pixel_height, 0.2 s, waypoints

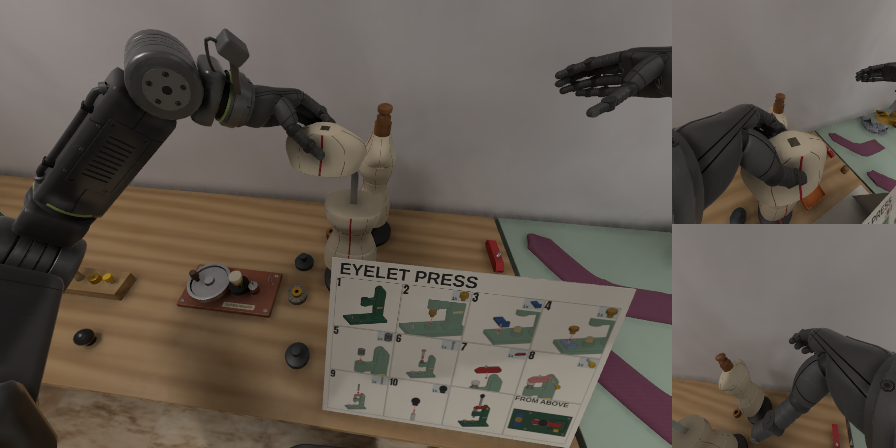R 337 158 404, -79 59 18, 22 0 98, 81, tips 13 -22 96, 18 101 97, 4 102 98, -11 102 95, -24 98 78. L -16 205 364, 73 64 -21, -28 0 -96, 49, tips 13 -4 105, 18 -63 105, 3 -68 105, -10 -70 102, -24 -66 92. Base. Camera 600, 0 73 69, 100 0 0

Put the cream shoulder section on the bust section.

R571094442500500500500t500500500i500501500m500500500r500500499l500501499 L353125403501499500485t499462491i499520494m500510498r500505499l501504500 B500500500
